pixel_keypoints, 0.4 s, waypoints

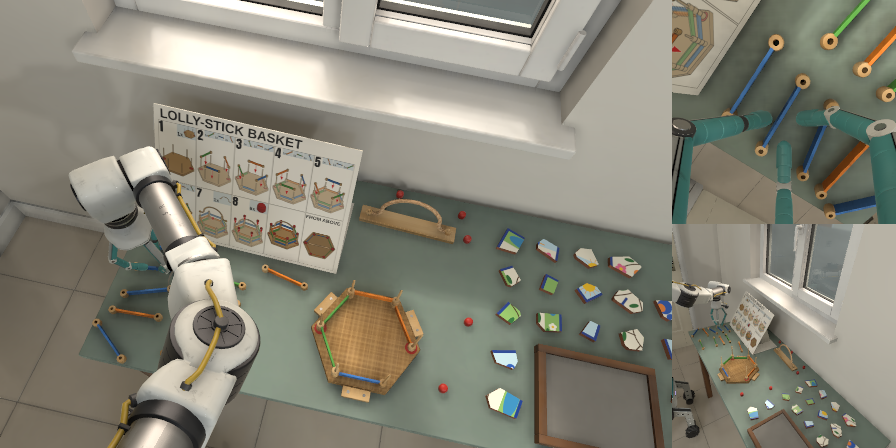R -385 81 980, -6 48 88, -8 87 -48, 27, tips 0 -20 200, 17 10 200, -17 10 199. Base. Camera 972, 6 -47 -88

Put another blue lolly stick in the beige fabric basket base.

R300520506320540507314574504t500500500i499500499m500500500 B500500500
